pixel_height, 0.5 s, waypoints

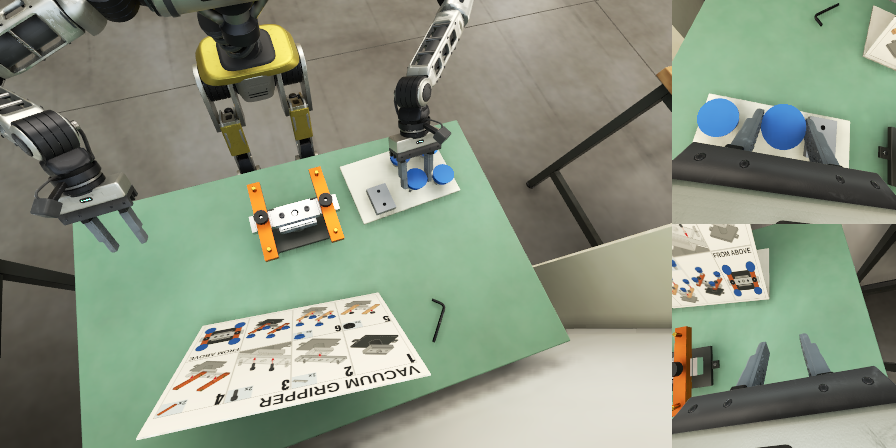R -378 575 160, 19 82 -54, -94 0 -34, 43. L 225 678 353, 21 79 -58, -94 0 -34, 55. Base. Camera 762, 3 94 33, 100 -4 0

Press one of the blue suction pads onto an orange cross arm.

R126239187 L388184144500511500490 B500500500
